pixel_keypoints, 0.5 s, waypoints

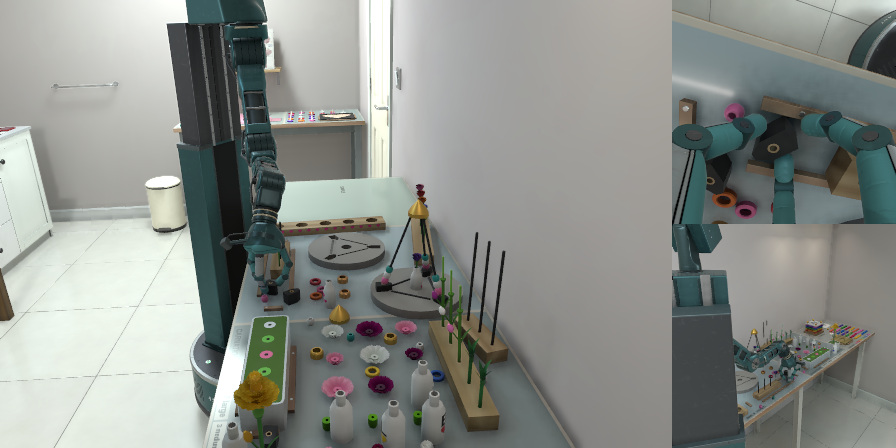R -169 145 1275, 2 93 37, 19 -37 91, 36, tips 0 -26 153, 23 13 152, -23 13 152. Base. Camera 620, -3 -93 -36

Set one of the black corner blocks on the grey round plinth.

R427517498427592495435575501t500500500i500500500m500500500
